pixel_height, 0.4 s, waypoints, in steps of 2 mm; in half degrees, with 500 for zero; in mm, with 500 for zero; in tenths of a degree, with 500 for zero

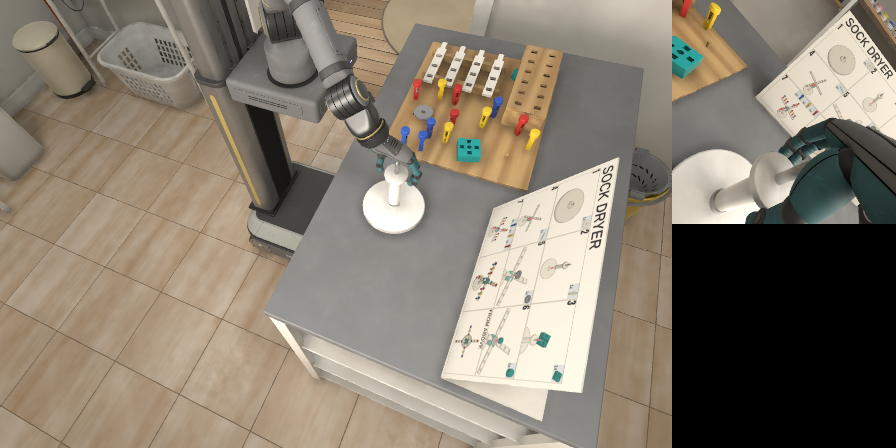R 78 727 535, -2 100 0, 91 2 -42, 59, tips 13 3 104, 18 75 105, 3 75 105. Base. Camera 1717, -6 87 49, 100 7 0

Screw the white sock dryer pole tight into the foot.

R395172496501424498485t500508500i500493500m500492500 B500500500
